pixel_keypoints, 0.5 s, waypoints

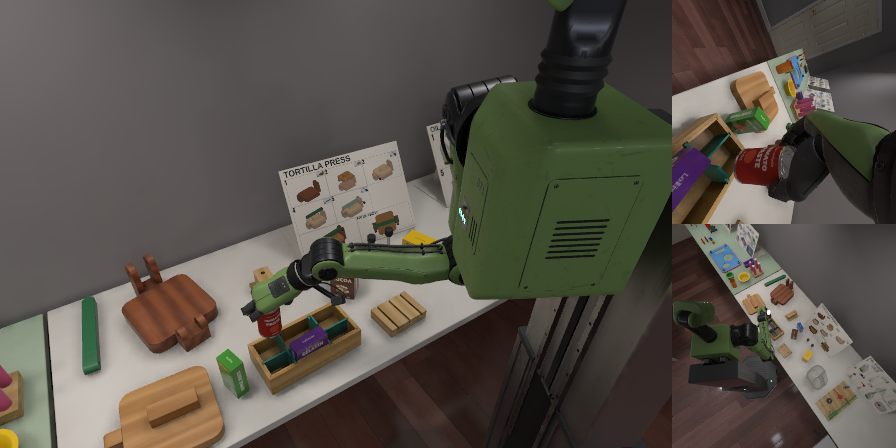R -157 191 1004, -29 39 87, -85 32 -42, 47, tips 14 13 124, 23 75 125, 5 74 125, -10 43 56. Base. Camera 1668, -3 -81 -59

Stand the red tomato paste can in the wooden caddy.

R437625506438636502418650508t503538490i498481495m500480493r500500500 B500500500
